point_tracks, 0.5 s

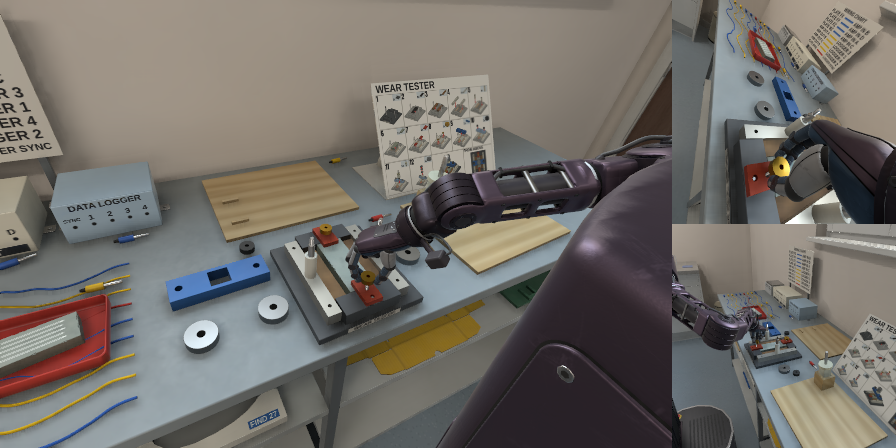R 56 91 595, -8 79 61, -95 -24 19, 18, tips 13 24 104, 20 55 105, 5 54 105, -8 36 47, -18 35 43. Base. Camera 514, 7 -79 -61
0: (378.3, 220.7, 0.521)
1: (378.4, 278.9, 0.591)
2: (356.9, 272.9, 0.598)
3: (0.013, 0.024, 0.104)
4: (0.020, 0.055, 0.105)
5: (0.005, 0.054, 0.105)
6: (-0.008, 0.036, 0.047)
7: (-0.018, 0.035, 0.043)
base: (0.000, 0.000, 0.000)

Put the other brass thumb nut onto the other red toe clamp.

0: (378.0, 226.5, 0.527)
1: (374.1, 282.3, 0.598)
2: (360.9, 278.6, 0.602)
3: (0.014, 0.044, 0.097)
4: (0.019, 0.044, 0.102)
5: (0.005, 0.046, 0.101)
6: (-0.009, 0.035, 0.047)
7: (-0.018, 0.034, 0.043)
